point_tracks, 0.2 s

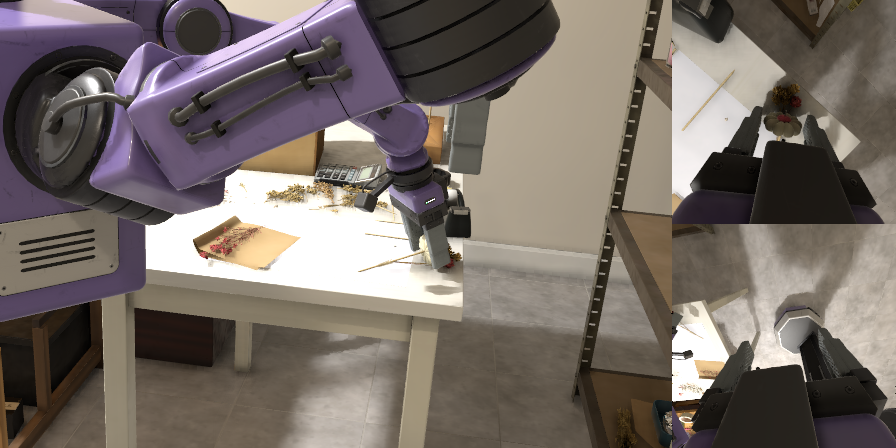R 123 -77 845, -7 93 36, -10 35 -93, 94. L 145 40 1359, 25 85 47, 39 36 -85, 60. Camera 544, 7 -93 -36
0: (478.0, 18.0, 0.802)
1: (460.2, 129.1, 0.898)
2: (464.8, 160.7, 0.792)
10: (412.0, 181.8, 1.303)
11: (440.8, 258.9, 1.325)
12: (416.0, 239.2, 1.394)

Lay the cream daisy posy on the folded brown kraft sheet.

0: (477.9, 17.9, 0.802)
1: (460.1, 129.0, 0.898)
2: (464.7, 160.7, 0.792)
10: (412.0, 181.7, 1.303)
11: (440.1, 258.1, 1.327)
12: (416.7, 239.7, 1.391)
